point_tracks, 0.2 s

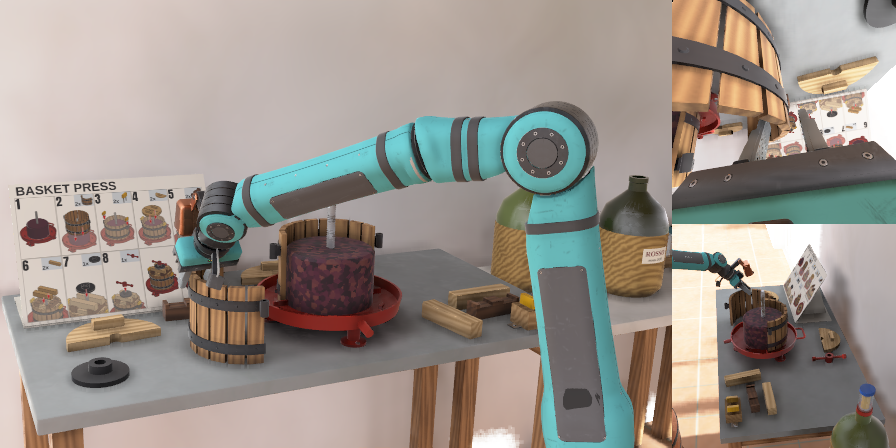R -265 105 1593, -35 56 75, -87 10 -48, 40. Base. Camera 660, 4 -97 -26
0: (210.0, 244.5, 1.503)
1: (209.6, 276.6, 1.607)
2: (179.4, 280.8, 1.579)
base: (0.000, 0.000, 0.000)

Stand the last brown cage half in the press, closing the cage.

0: (209.8, 244.5, 1.502)
1: (200.5, 277.9, 1.598)
2: (188.4, 279.6, 1.587)
